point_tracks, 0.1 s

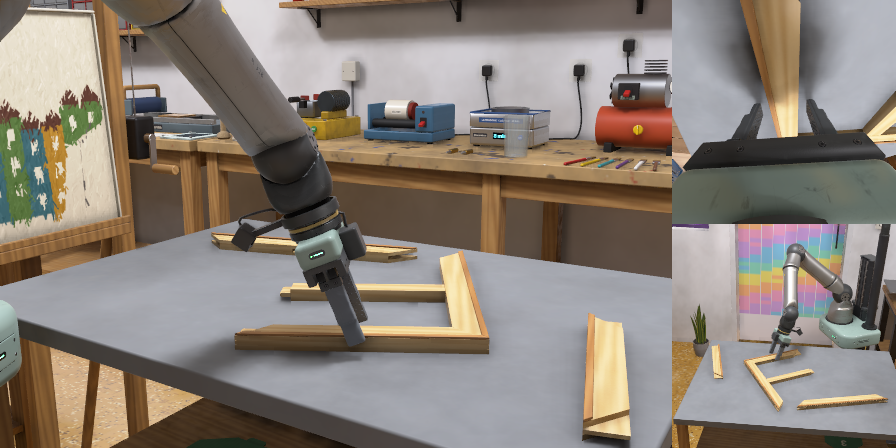R 23 119 898, 37 91 17, 8 -22 97, 62. Camera 340, -2 -98 -22
0: (316.9, 230.8, 0.877)
1: (352.2, 334.5, 0.858)
2: (356.3, 310.8, 0.937)

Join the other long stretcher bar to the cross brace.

0: (307.8, 209.9, 0.875)
1: (343.0, 313.4, 0.856)
2: (347.8, 291.4, 0.936)
